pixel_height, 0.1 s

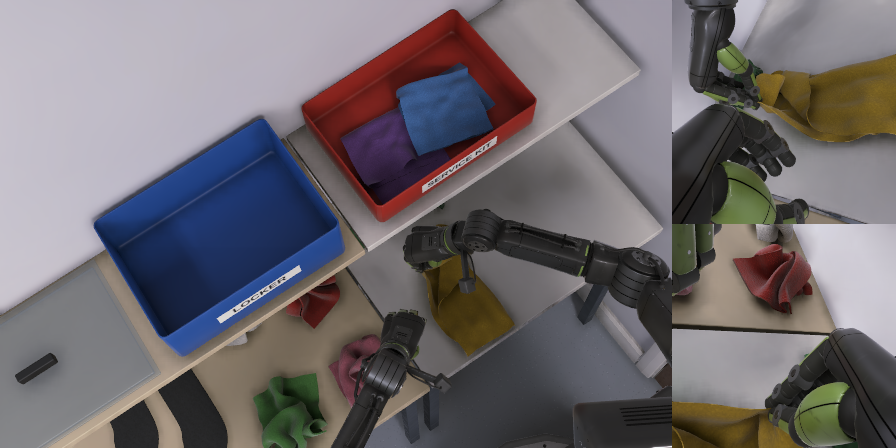R -3 1859 642, -5 100 2, -99 -5 11, 0, tips 14 42 124, 21 48 125, 2 46 125, -13 47 122, -27 49 109. L -24 1840 479, 2 100 7, -30 8 -95, 29, tips 15 -25 124, 21 -69 125, 4 -69 125, -13 -69 122, -28 -71 109. Base. Camera 1932, -9 92 37, 100 10 0

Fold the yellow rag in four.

R415266066499486495500t505529486i498483492m502493496r500500500l500500500 L412341092500500500499t500500500i499500500m500499500r500500500l500500500 B500500500
